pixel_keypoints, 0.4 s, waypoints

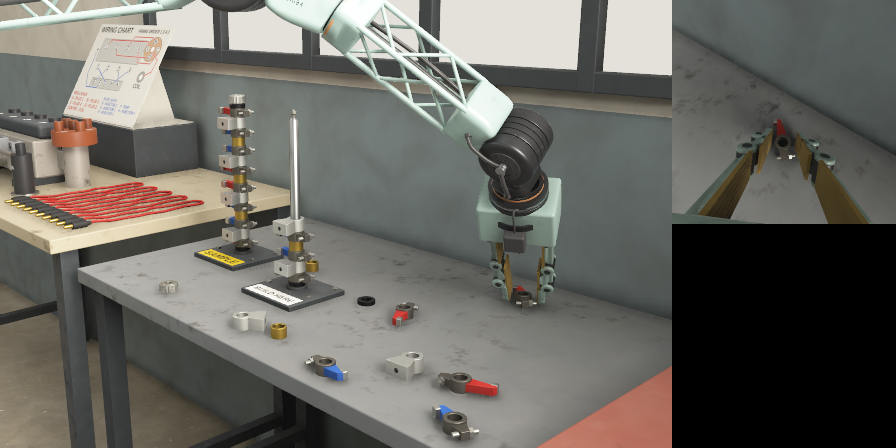R 327 109 1432, 20 65 73, 94 9 -34, 46. Camera 1227, -1 -97 -26

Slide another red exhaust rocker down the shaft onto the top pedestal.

R683527500674590497697594503
